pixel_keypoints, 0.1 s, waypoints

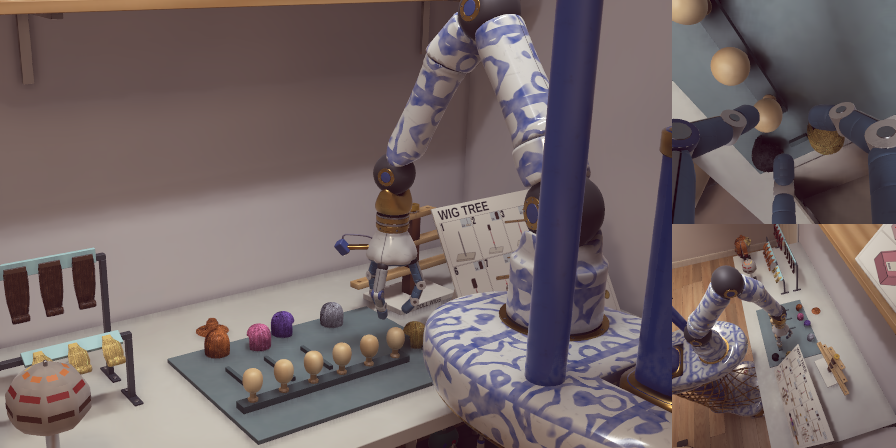R 98 150 1617, -2 95 31, 44 -27 86, 44, tips 0 -30 147, 26 15 146, -26 15 147. Base. Camera 747, 1 -95 -30

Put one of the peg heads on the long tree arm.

R557535494548638492563618496t500500500i500500500m500500500 B500500500
